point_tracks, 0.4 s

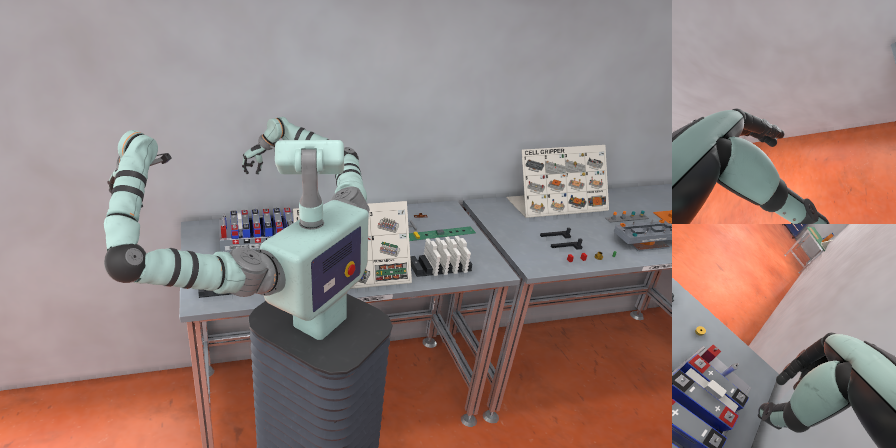R -319 -199 2196, -7 83 55, -99 0 -13, 14, tips 13 21 104, 13 58 105, 5 37 62. L -552 -69 1532, -4 85 52, 80 34 -49, 81, tips 13 10 103, 18 -89 104, 3 -90 105. Base. Camera 1287, 4 -85 -52
0: (251.0, 141.9, 2.131)
1: (255.7, 170.7, 2.198)
2: (246.7, 170.6, 2.194)
3: (0.013, 0.021, 0.104)
4: (0.013, 0.058, 0.105)
5: (0.005, 0.037, 0.062)
10: (120.2, 155.9, 1.469)
11: (139.2, 203.2, 1.507)
12: (115.6, 191.1, 1.557)
13: (0.013, 0.010, 0.103)
14: (0.018, -0.089, 0.104)
15: (0.003, -0.090, 0.105)
base: (0.000, 0.000, 0.000)

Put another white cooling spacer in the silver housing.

0: (251.7, 141.9, 2.132)
1: (256.3, 170.6, 2.200)
2: (247.3, 170.5, 2.195)
3: (0.012, 0.021, 0.104)
4: (0.012, 0.058, 0.105)
5: (0.005, 0.036, 0.062)
10: (121.4, 155.2, 1.470)
11: (140.3, 202.6, 1.508)
12: (116.6, 190.5, 1.558)
base: (-0.012, -0.016, -0.204)
